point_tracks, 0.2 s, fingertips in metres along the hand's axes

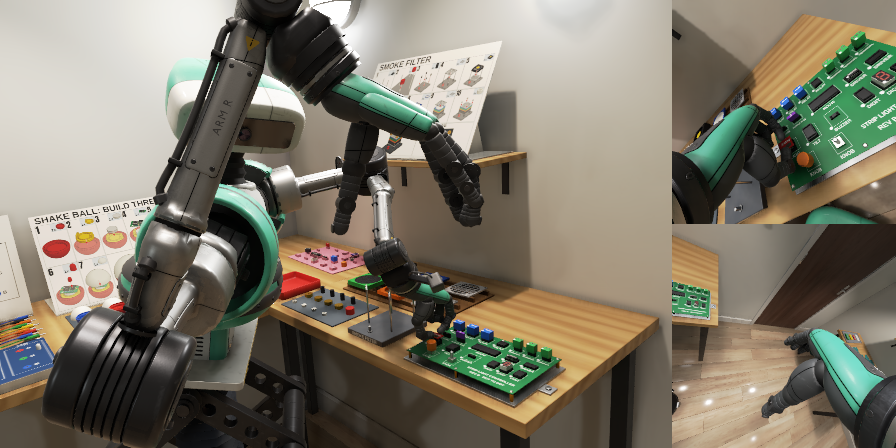R 63 -7 481, 9 97 21, 99 -10 4, 96, tips 15 -12 123, 21 106 124, 4 106 125, -13 107 122, -28 104 102. L 196 224 1004, 8 96 28, -80 23 -56, 5, tips 18 -32 107, 18 -60 108, 7 -45 64, -10 -42 58, -22 -41 52. Base. Camera 486, -9 -97 -21
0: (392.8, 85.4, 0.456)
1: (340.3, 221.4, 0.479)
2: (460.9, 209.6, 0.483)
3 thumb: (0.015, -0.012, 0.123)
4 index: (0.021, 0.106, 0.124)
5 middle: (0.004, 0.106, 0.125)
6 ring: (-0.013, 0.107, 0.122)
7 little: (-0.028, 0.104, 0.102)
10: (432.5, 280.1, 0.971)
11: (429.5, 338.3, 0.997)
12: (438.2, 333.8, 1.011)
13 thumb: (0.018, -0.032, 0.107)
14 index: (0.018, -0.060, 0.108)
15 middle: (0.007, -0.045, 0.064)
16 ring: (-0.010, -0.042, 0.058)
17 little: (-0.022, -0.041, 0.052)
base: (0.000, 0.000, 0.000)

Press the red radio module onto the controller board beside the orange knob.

0: (393.0, 85.5, 0.456)
1: (340.4, 221.4, 0.479)
2: (461.0, 209.6, 0.483)
10: (432.6, 281.7, 0.971)
11: (430.5, 339.3, 0.999)
12: (437.5, 335.8, 1.010)
13 thumb: (0.018, -0.035, 0.104)
14 index: (0.019, -0.055, 0.106)
16 ring: (-0.011, -0.042, 0.058)
17 little: (-0.021, -0.041, 0.053)
